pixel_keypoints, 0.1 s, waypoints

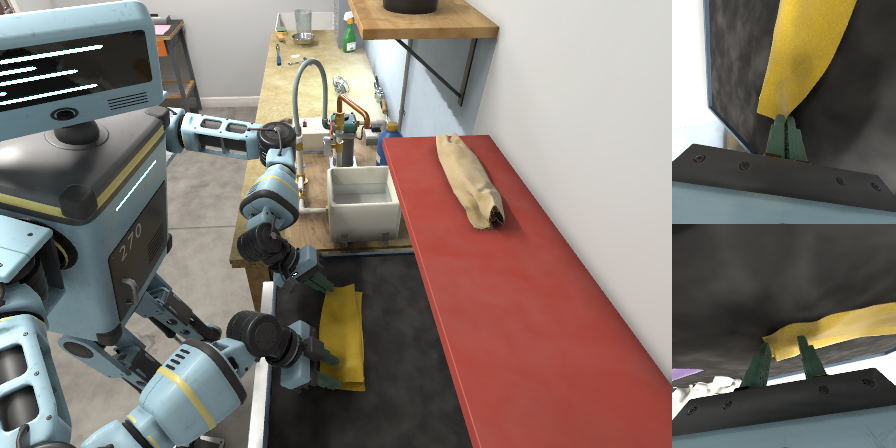R -7 293 761, 63 53 57, -6 -69 72, 38. L -21 150 911, 66 53 53, -75 52 41, 2. Base. Camera 746, 0 -74 -67

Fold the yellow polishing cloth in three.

R454690504 L454557500488595499492591502 B500500500
